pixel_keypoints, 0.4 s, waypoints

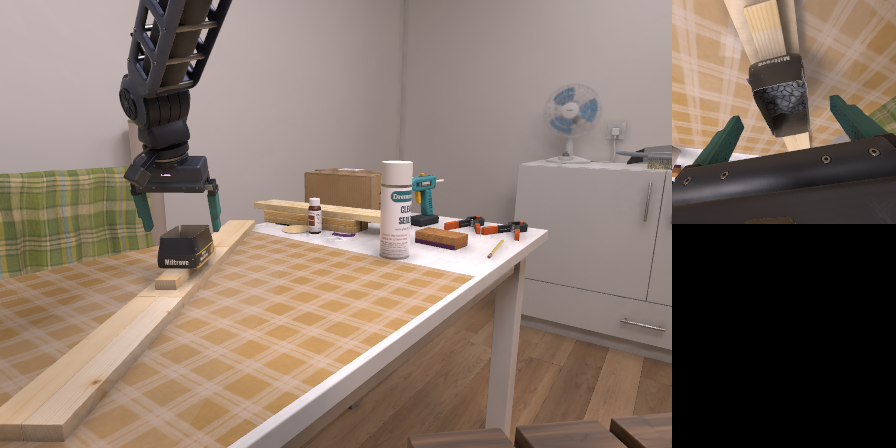R -273 -1 794, 0 85 53, -100 0 0, 110. Camera 274, 0 -98 -21

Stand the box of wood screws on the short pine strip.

R324345451378448455301448455
